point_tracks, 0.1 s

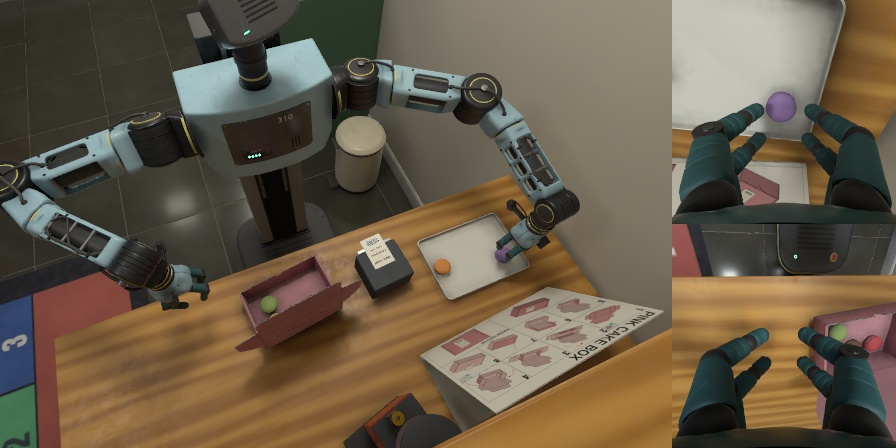R -335 162 873, 11 41 90, 92 -38 7, 29, tips 18 -23 131, 19 23 132, -19 23 131, -19 -23 132. L 486 64 1031, -2 46 89, 87 -43 24, 41, tips 19 29 131, 19 -29 131, -19 -29 131, -19 29 131. Base. Camera 1795, 2 -46 -89
0: (163.9, 278.1, 0.764)
1: (180.7, 296.8, 0.871)
2: (200.8, 288.4, 0.874)
3: (0.018, -0.023, 0.131)
4: (0.019, 0.023, 0.132)
5: (-0.019, 0.023, 0.131)
6: (-0.019, -0.023, 0.132)
10: (533.3, 226.6, 0.924)
11: (520.5, 241.3, 1.038)
12: (503.5, 251.1, 1.024)
13: (0.019, 0.029, 0.131)
14: (0.019, -0.029, 0.131)
15: (-0.019, -0.029, 0.131)
16: (-0.019, 0.029, 0.131)
base: (0.000, 0.000, 0.000)

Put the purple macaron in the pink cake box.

0: (164.1, 278.2, 0.764)
1: (181.0, 296.8, 0.871)
2: (200.8, 288.5, 0.874)
4: (0.019, 0.023, 0.131)
10: (526.5, 232.9, 0.957)
11: (514.9, 246.5, 1.071)
12: (498.3, 256.2, 1.057)
